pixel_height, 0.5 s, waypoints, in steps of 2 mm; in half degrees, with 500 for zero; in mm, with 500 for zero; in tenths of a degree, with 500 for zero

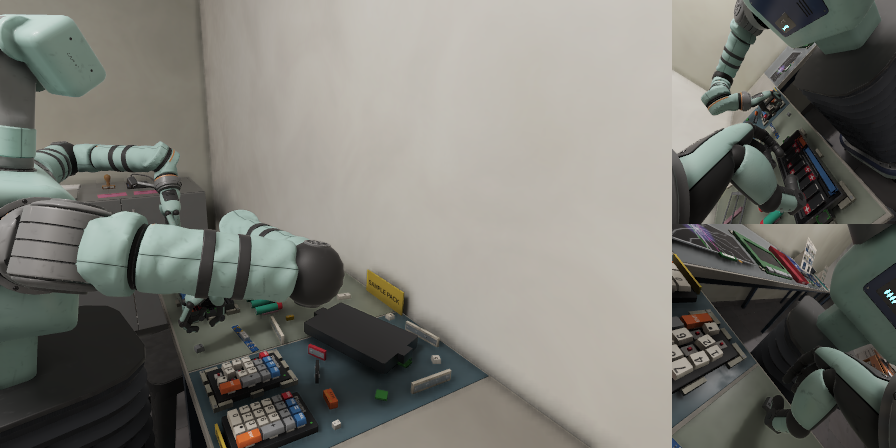R -247 441 695, 3 100 -1, -79 2 -62, 10, tips 14 23 90, 14 56 92, 5 36 62. L -402 342 959, 0 100 0, -55 0 83, 17, tips 14 -19 91, 14 -60 92, 5 -37 62. Base. Camera 1297, 1 30 95, 100 -2 0

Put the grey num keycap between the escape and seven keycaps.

R198346405502497503501t501499500i500501501m500500501 L171235477500501500501t500501500i499500501m500500499 B500500500
